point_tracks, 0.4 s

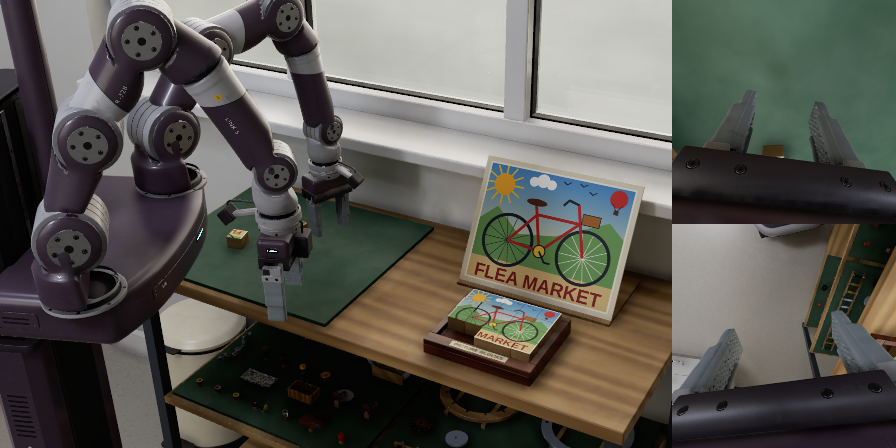R -79 111 1555, 6 88 48, 21 -48 85, 94. L -13 2 2097, 6 88 46, -83 30 -47, 56. Base. Camera 1085, -6 -88 -48
0: (278.6, 227.0, 1.498)
1: (275.5, 313.9, 1.507)
2: (293.7, 274.9, 1.604)
10: (325.1, 172.8, 2.041)
11: (313.8, 229.7, 2.079)
12: (343.5, 218.7, 2.115)
base: (0.000, 0.000, 0.000)

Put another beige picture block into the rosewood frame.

0: (278.5, 226.9, 1.498)
1: (275.5, 313.8, 1.507)
2: (293.7, 274.9, 1.604)
10: (295.1, 161.9, 2.127)
11: (286.7, 217.7, 2.160)
12: (311.0, 205.0, 2.208)
